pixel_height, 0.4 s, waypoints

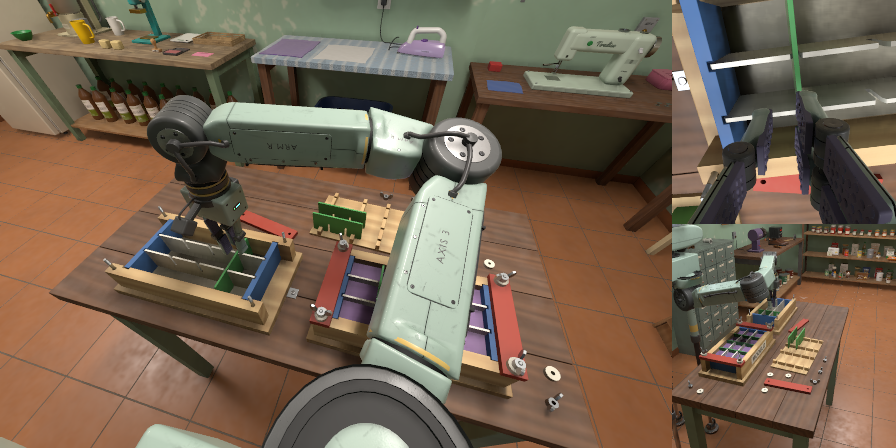R -203 422 335, -1 100 1, -92 -1 38, 16. Base. Camera 547, 0 74 68, 100 0 0

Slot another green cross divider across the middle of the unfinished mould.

R274220143498562500503 B500500500
